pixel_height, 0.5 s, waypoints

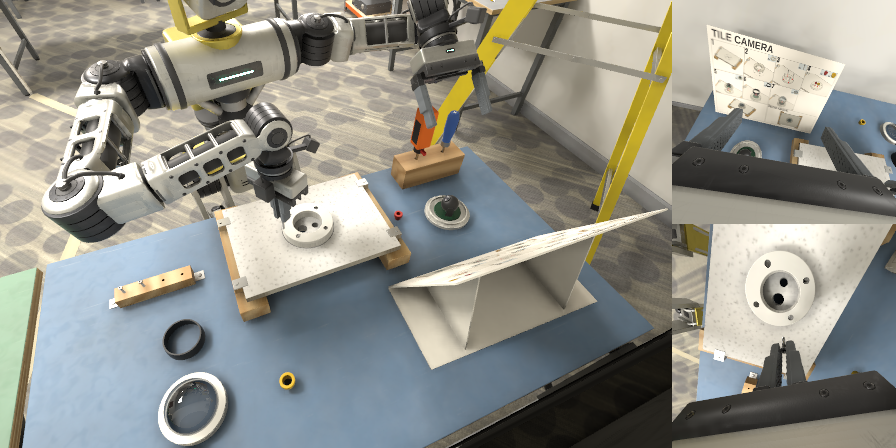R -107 542 475, -1 100 0, 83 1 -57, 8. L 229 366 567, 29 64 -71, -93 0 -38, 110. Base. Camera 705, 1 77 64, 100 -1 0

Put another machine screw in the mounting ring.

R320212139500500499492 L458113338 B500500500
